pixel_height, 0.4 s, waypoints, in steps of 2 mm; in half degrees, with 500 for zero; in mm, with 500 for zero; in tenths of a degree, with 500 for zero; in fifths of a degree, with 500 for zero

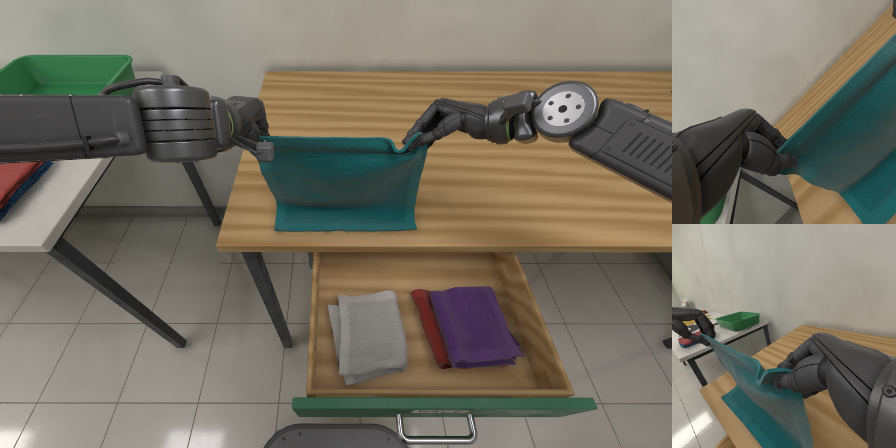R 124 320 415, -75 64 -16, -32 -13 94, 0, tips 12 37 105, 19 44 106, 3 42 108, -11 38 102, -22 39 91. L -122 319 414, 5 94 32, -16 33 -93, 0, tips 13 -31 105, 18 -44 106, 5 -41 105, -10 -38 102, -24 -40 92. Base. Head 0 52. Camera 1319, 0 79 61, 100 0 0

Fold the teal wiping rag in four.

R407142486499498494500t508541472i496475486m502484490r500500500l500500500 L268142486493500501500t506459472i497527486m500512493r500500500l500500500 B500500500 E500500
